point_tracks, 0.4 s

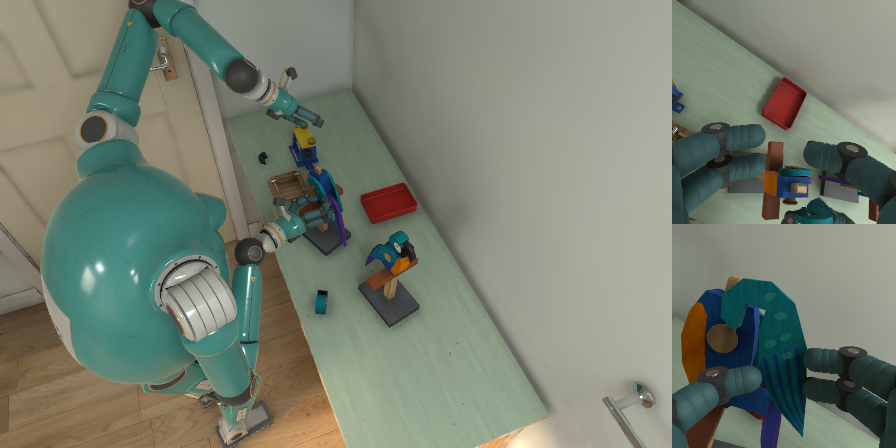R -32 -63 1319, 72 -56 42, 63 28 -72, 28, tips 0 -24 130, 12 21 131, -12 21 131. L -58 -252 1298, 62 28 73, 66 31 -68, 25, tips 0 22 130, 12 -21 131, -12 -20 131. Base. Camera 1249, -1 -60 -80
0: (286.0, 224.6, 1.269)
1: (316.4, 195.9, 1.336)
2: (328.0, 200.5, 1.301)
3: (0.000, -0.024, 0.130)
4: (0.012, 0.021, 0.131)
5: (-0.012, 0.021, 0.131)
10: (277.5, 99.5, 1.210)
11: (317.3, 123.2, 1.282)
12: (305.8, 119.9, 1.313)
13: (0.000, 0.022, 0.130)
14: (0.012, -0.021, 0.131)
15: (-0.012, -0.020, 0.131)
base: (0.000, 0.000, 0.000)

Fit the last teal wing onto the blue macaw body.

0: (288.4, 222.8, 1.276)
1: (320.2, 195.0, 1.338)
2: (328.2, 198.1, 1.314)
3: (0.000, -0.006, 0.118)
4: (0.012, 0.006, 0.124)
5: (-0.012, 0.007, 0.124)
10: (277.7, 99.6, 1.211)
11: (317.4, 123.3, 1.283)
12: (305.9, 119.9, 1.314)
